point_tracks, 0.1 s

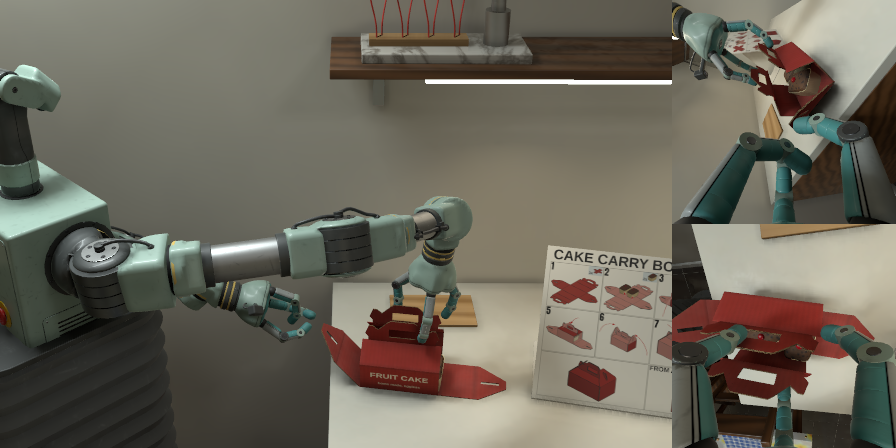R 170 185 1675, -13 83 55, 82 40 -41, 94, tips 0 -55 147, 47 27 147, -48 28 147. L -53 187 1707, 95 27 14, -18 87 -45, 26, tips 0 20 140, -17 10 108, -20 -12 147. Base. Camera 1102, 0 -88 -48
0: (432.9, 268.2, 1.609)
1: (396.9, 304.0, 1.698)
2: (446.4, 329.7, 1.651)
3: (0.000, -0.055, 0.147)
4: (0.047, 0.027, 0.147)
5: (-0.048, 0.028, 0.147)
10: (250.9, 300.5, 1.690)
11: (306.2, 326.6, 1.696)
12: (310.8, 305.4, 1.717)
13: (0.000, 0.020, 0.140)
14: (-0.017, 0.010, 0.108)
15: (-0.020, -0.012, 0.147)
base: (0.000, 0.000, 0.000)

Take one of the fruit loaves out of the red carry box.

0: (433.2, 265.5, 1.608)
1: (397.1, 301.6, 1.696)
2: (446.5, 327.1, 1.650)
5: (-0.048, 0.027, 0.147)
10: (251.0, 300.5, 1.690)
11: (306.3, 326.5, 1.696)
12: (310.8, 305.5, 1.717)
13: (0.000, 0.021, 0.140)
14: (-0.016, 0.009, 0.108)
15: (-0.020, -0.011, 0.147)
